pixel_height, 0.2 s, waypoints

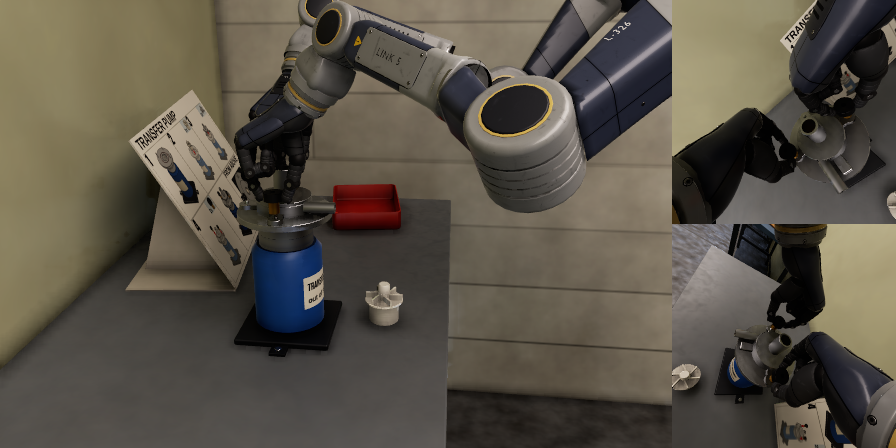R -74 303 997, 0 100 0, -54 0 -84, 12, tips 15 26 124, 15 63 125, 6 44 67, -9 40 58, -21 39 53. L -92 304 889, 0 100 1, 96 0 -26, 12, tips 15 -28 124, 15 -64 125, 6 -44 68, -9 -40 60, -21 -40 54. Base. Camera 538, -1 37 93, 100 2 0

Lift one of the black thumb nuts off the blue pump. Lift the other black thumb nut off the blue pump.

R290166236500482500488t501519495i503482494m500500498r499501499l500501499 L271190235499482501488t502483495i502516495m500500497r500499497l500500498 B500500500
